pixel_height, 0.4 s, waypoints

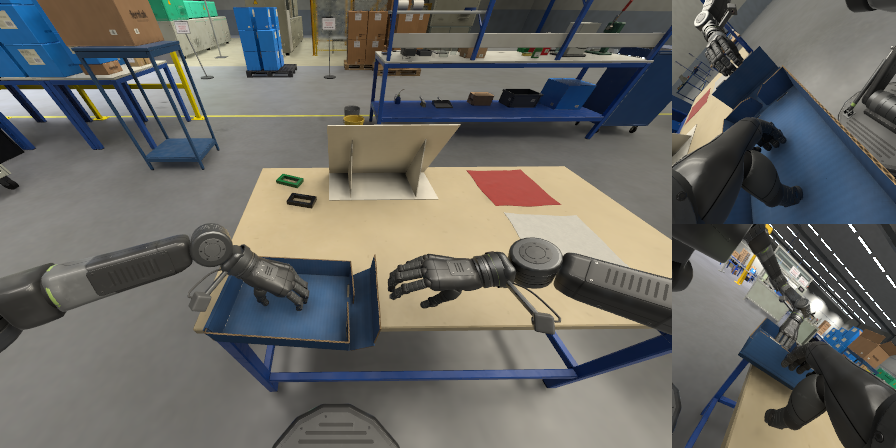R 159 446 232, -47 88 3, -88 -47 6, 70, tips 15 5 125, 21 88 126, 4 92 125, -12 93 122, -27 86 110. L -130 515 255, 1 100 1, -100 0 9, 69, tips 14 -5 124, 20 -88 125, 4 -89 125, -12 -91 122, -27 -90 109. Base. Head 0 39. Camera 532, 0 70 72, 100 0 0

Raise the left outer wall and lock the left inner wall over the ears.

R408297085500500500487t500509500i500493500m500492500r500489500l500499500 L281305006499500500502t501501500i500498500m500499501r500500500l499498499 B500500500
